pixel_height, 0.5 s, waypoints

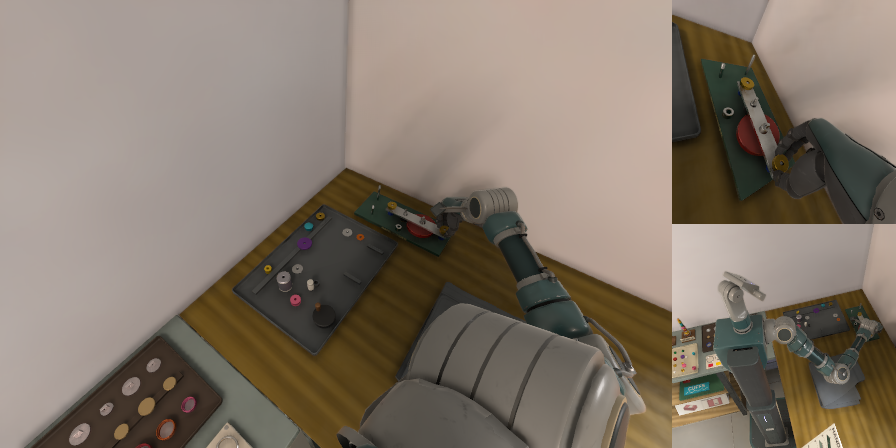R 299 630 545, 0 100 1, -5 -1 100, 18, tips 12 29 124, 24 62 125, 6 63 125, -10 40 62, -21 39 57. Base. Head -46 48. Camera 684, 0 75 67, 100 0 0

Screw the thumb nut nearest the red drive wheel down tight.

R444227054500534500484t509525491i498489497m500485493r500500496l500501496 B500500500
